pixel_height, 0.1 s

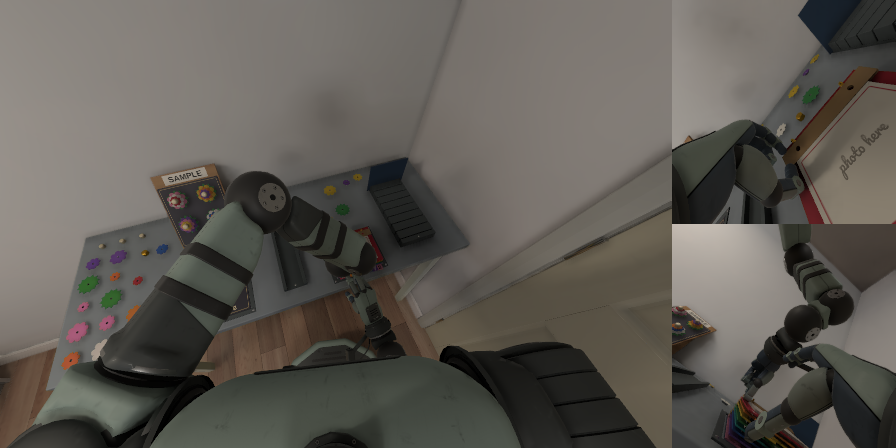R 30 603 200, -48 36 80, -7 -92 38, 81, tips 13 -11 103, 20 89 104, 5 90 105, -8 33 55. L -21 640 334, -7 98 17, 32 19 -93, 8, tips 14 -24 90, 15 -53 91, 5 -37 60, -9 -34 53. Base. Head -6 57. Camera 685, 0 84 54, 100 0 0

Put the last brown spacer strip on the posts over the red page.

R346281082t500500500i499500501m500500500r500500500 L329243045500500500492t501497499i501504498m500500498r500500498
